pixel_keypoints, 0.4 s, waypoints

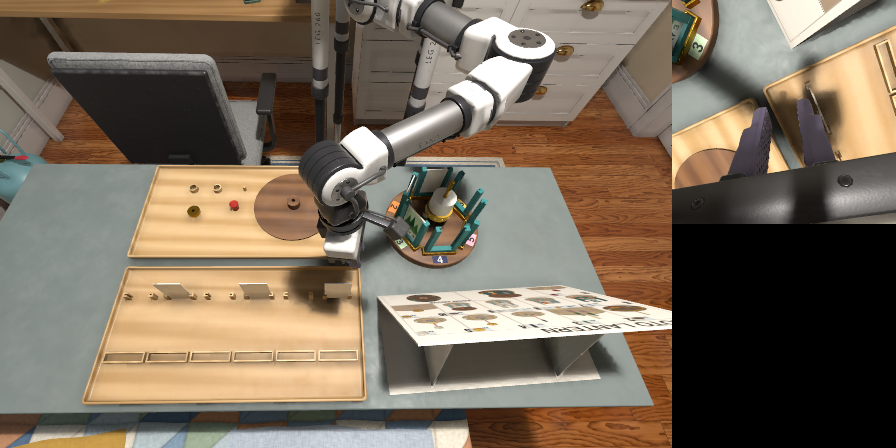R 37 54 604, 19 53 83, -20 85 -49, 24. Base. Camera 1509, 2 -51 -86

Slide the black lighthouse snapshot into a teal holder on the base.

R485537533500561531501594531 B500500500
